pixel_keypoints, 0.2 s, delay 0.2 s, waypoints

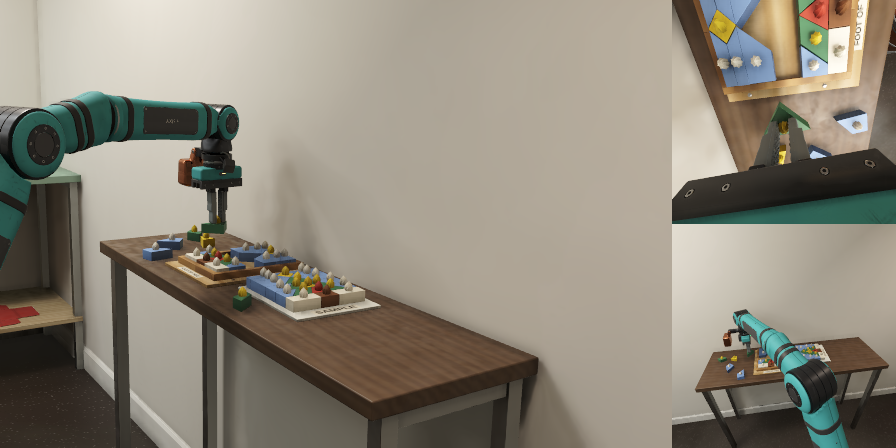R -281 -16 1841, -2 98 19, -76 11 -64, 14. Camera 437, 3 -98 -19

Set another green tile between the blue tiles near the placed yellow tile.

R404420468404496469403499466
